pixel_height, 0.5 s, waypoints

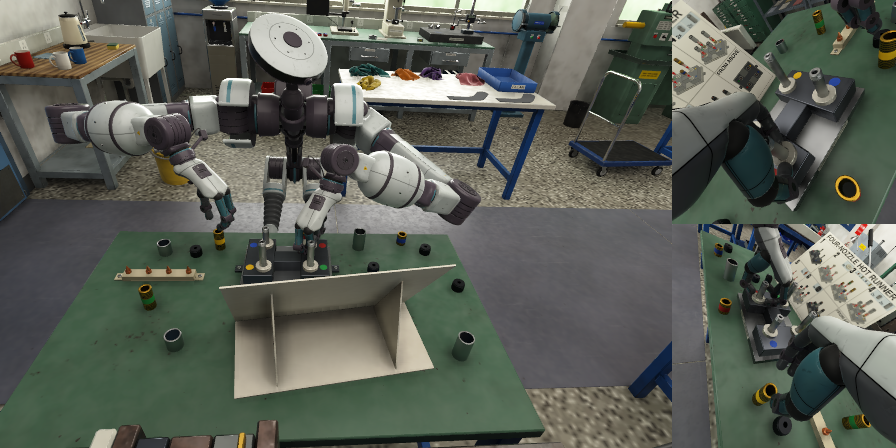R -289 608 843, 0 100 0, 81 0 -59, 39, tips 22 27 153, 33 86 155, 9 86 154. L -27 665 814, 3 100 7, 44 -8 89, 18, tips 25 -31 133, 25 -84 135, 8 -55 82. Base. Camera 717, 4 58 81, 100 -6 0

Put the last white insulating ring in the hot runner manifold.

R216218103500500500497t500503500i500500500m500500500 L310245051500500500485t500497499i501504499m500501500 B500500500
